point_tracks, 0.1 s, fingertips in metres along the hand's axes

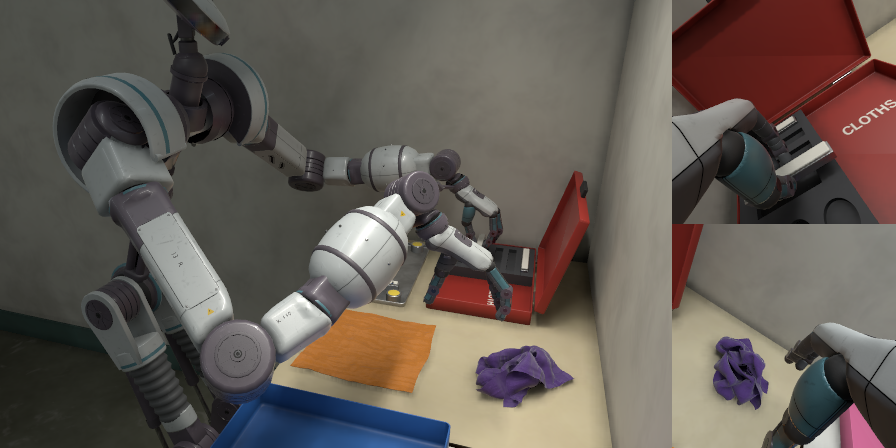R 260 158 1167, 0 93 38, 94 12 -31, 119, tips 21 -14 152, 30 130 154, 6 130 155. L 431 51 1731, 3 93 36, -93 -10 35, 15, tips 22 -41 153, 29 -76 154, 6 -76 154. Base. Camera 802, 0 -92 -38
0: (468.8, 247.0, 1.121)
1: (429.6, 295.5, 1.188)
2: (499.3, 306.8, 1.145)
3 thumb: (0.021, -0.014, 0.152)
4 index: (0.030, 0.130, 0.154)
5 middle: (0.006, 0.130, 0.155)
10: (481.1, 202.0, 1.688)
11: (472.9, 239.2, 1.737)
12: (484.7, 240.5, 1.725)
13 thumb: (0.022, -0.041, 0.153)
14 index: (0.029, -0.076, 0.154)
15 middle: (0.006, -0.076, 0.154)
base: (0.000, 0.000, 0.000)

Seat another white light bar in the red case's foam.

0: (468.8, 247.2, 1.121)
1: (429.6, 295.6, 1.188)
2: (499.2, 306.8, 1.145)
10: (495.4, 203.1, 1.687)
11: (489.7, 240.5, 1.735)
12: (496.5, 241.2, 1.728)
13 thumb: (0.022, -0.058, 0.148)
14 index: (0.030, -0.066, 0.150)
15 middle: (0.006, -0.069, 0.151)
